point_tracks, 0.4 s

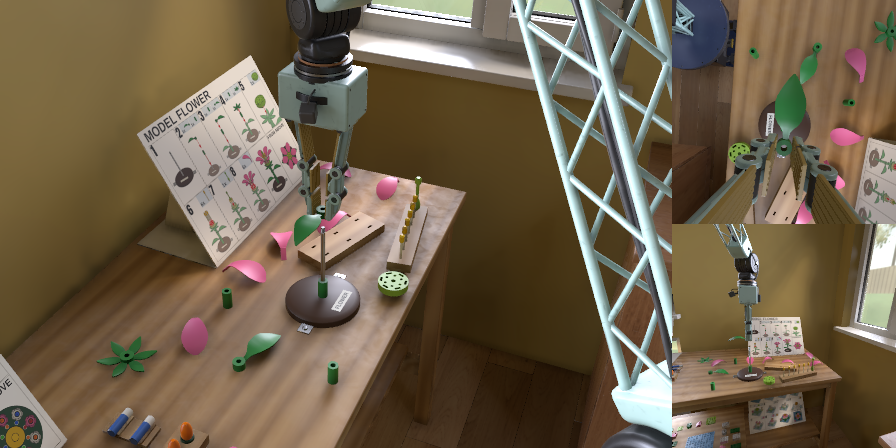R -22 -37 1317, -1 83 56, -91 -24 34, 21. Base. Camera 943, 1 -82 -57
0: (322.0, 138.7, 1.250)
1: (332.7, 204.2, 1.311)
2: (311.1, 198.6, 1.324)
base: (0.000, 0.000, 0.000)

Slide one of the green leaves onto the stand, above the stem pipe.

0: (322.5, 149.2, 1.265)
1: (330.6, 212.3, 1.328)
2: (313.9, 208.5, 1.337)
